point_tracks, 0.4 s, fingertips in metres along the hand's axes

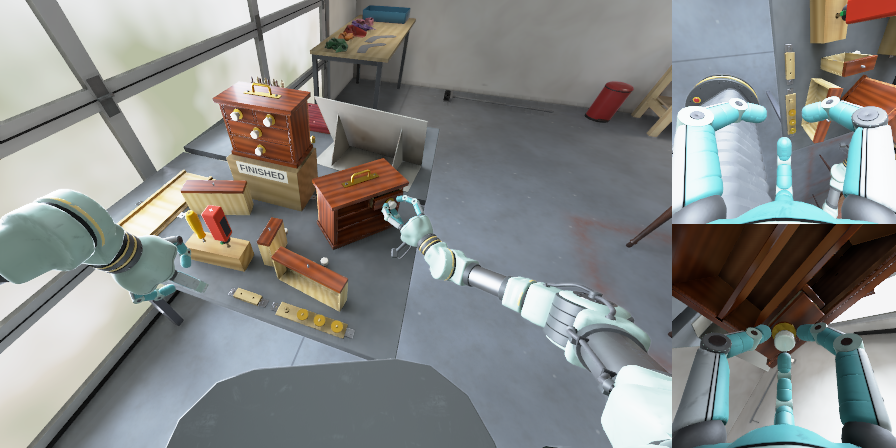R 177 -53 826, -44 -66 61, -20 -59 -78, 35, tips 0 -26 146, 22 13 146, -22 13 146. L -291 109 528, 12 43 89, -13 -89 44, 43, tips 0 30 133, 25 -15 132, -26 -15 133. Base. Head -4 47. Camera 1511, 0 -68 -73
0: (417.8, 232.4, 0.753)
1: (393.3, 211.3, 0.848)
2: (392.7, 199.7, 0.804)
3 thumb: (0.000, -0.026, 0.146)
4 index: (0.022, 0.013, 0.146)
5 middle: (-0.022, 0.013, 0.146)
10: (138.6, 259.8, 0.421)
11: (187.6, 263.4, 0.542)
12: (184.0, 295.2, 0.514)
13 thumb: (0.000, 0.030, 0.133)
14 index: (0.025, -0.015, 0.132)
15 middle: (-0.026, -0.015, 0.133)
base: (0.000, 0.000, 0.000)
head: (-0.070, 0.820)

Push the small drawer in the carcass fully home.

0: (416.1, 230.3, 0.758)
1: (391.1, 210.1, 0.852)
2: (392.3, 197.4, 0.810)
4 index: (0.023, 0.012, 0.147)
10: (138.5, 259.9, 0.421)
11: (187.6, 263.5, 0.542)
12: (184.0, 295.2, 0.514)
14 index: (0.025, -0.015, 0.133)
head: (-0.071, 0.820)
